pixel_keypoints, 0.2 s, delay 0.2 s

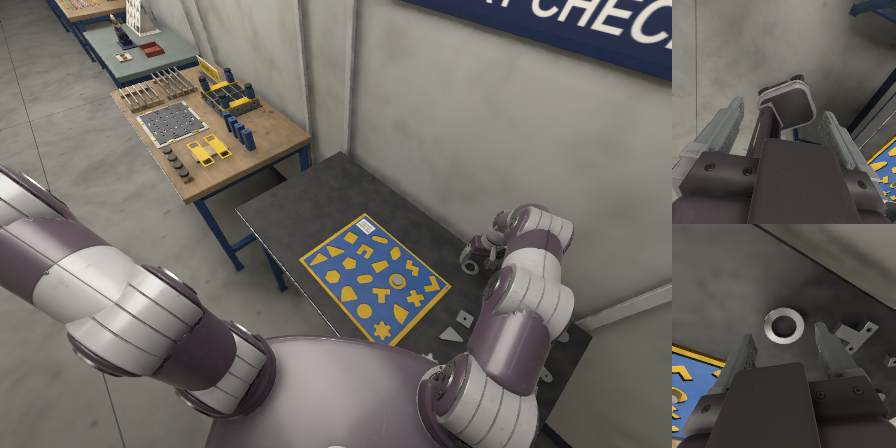R 485 131 927, 0 59 81, 98 17 -12, 74. L -427 237 670, 0 60 80, 65 -61 46, 94. Base. Camera 874, 0 -60 -80

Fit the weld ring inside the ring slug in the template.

R650531516621554514649561514 L303612500 B500500500
